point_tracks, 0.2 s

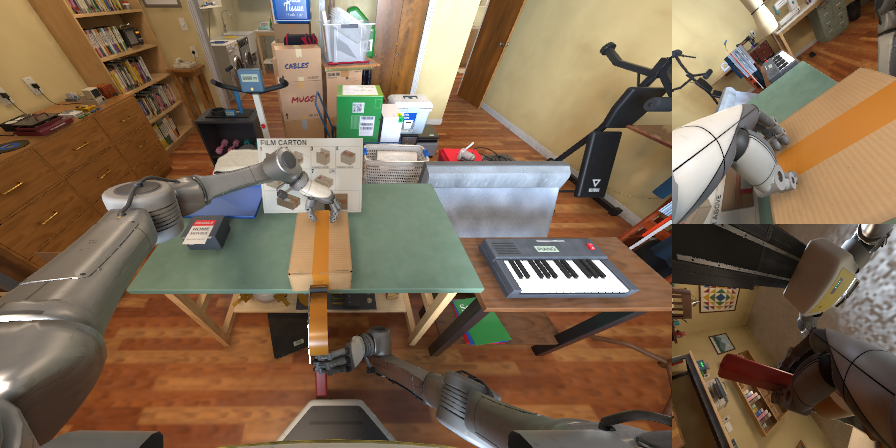R -51 402 647, -99 10 -4, 2 -26 -97, 16, tips 15 30 135, 25 60 135, 8 65 136, -10 69 131. L -47 -21 783, 1 70 71, -100 4 -2, 43, tips 14 -23 133, 25 -83 135, 7 -82 135, -11 -84 131. Base. Head 0 46. Camera 1467, 0 -70 -72
0: (358.5, 357.4, 0.652)
1: (317.6, 360.7, 0.664)
2: (316.9, 365.1, 0.629)
3: (0.015, 0.030, 0.135)
4: (0.025, 0.060, 0.135)
5: (0.008, 0.065, 0.136)
6: (-0.010, 0.069, 0.131)
10: (319.7, 189.2, 0.698)
11: (312.5, 217.4, 0.782)
12: (330.6, 216.8, 0.784)
13: (0.014, -0.023, 0.133)
14: (0.025, -0.083, 0.135)
15: (0.007, -0.082, 0.135)
16: (-0.011, -0.084, 0.131)
base: (0.000, 0.000, 0.000)
head: (-0.001, 0.798)

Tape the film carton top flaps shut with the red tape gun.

0: (358.7, 358.9, 0.645)
1: (317.3, 363.3, 0.650)
2: (316.7, 365.8, 0.630)
3: (0.018, 0.074, 0.114)
4: (0.021, 0.041, 0.126)
5: (0.006, 0.054, 0.132)
6: (-0.012, 0.057, 0.127)
10: (319.6, 191.7, 0.704)
11: (311.4, 219.4, 0.788)
12: (330.8, 218.9, 0.790)
13: (0.013, -0.020, 0.134)
14: (0.024, -0.082, 0.136)
15: (0.007, -0.083, 0.136)
